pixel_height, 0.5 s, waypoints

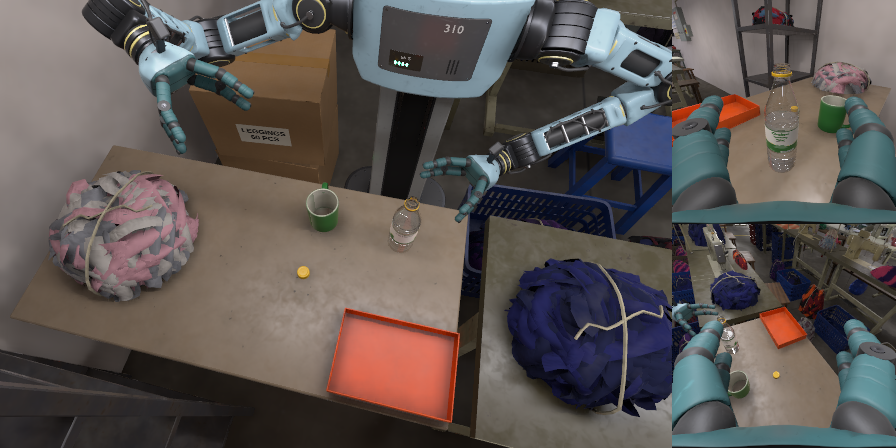R -203 465 419, 67 37 -64, -66 -10 -75, 112, tips 19 -66 131, 19 66 131, -19 66 131, -19 -66 131. L 226 744 449, -87 0 -49, -49 0 87, 112, tips 19 66 131, 19 -66 131, -19 -66 131, -19 66 131. Camera 914, -2 90 44, 100 2 0

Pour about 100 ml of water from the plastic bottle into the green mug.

R212117450500500500500 L430203143500500500478t500486500i500514500m500514500r500486500
